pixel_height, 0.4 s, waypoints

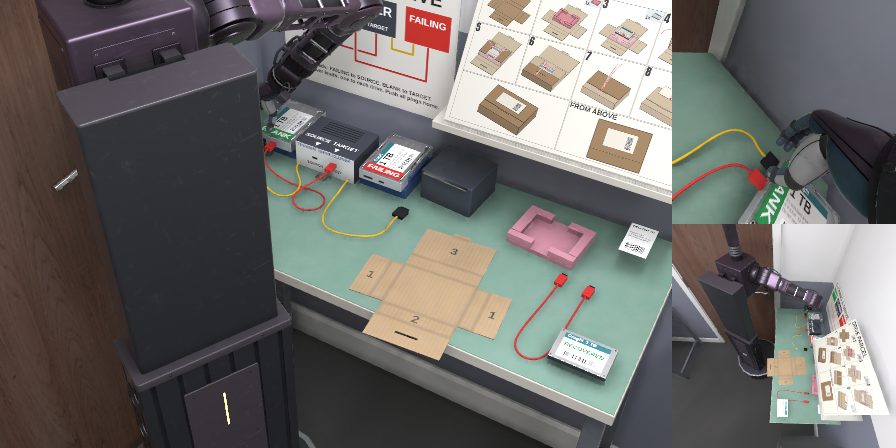R -181 1047 1514, -1 100 0, -94 -1 35, 29, tips 12 19 104, 20 60 106, 5 61 105, -8 35 48, -19 35 44. Base. Camera 1138, -1 66 75, 100 1 0

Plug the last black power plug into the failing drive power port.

R279128107500416500509t500495501i500505499m500504500r500498505l501497504 B500500500
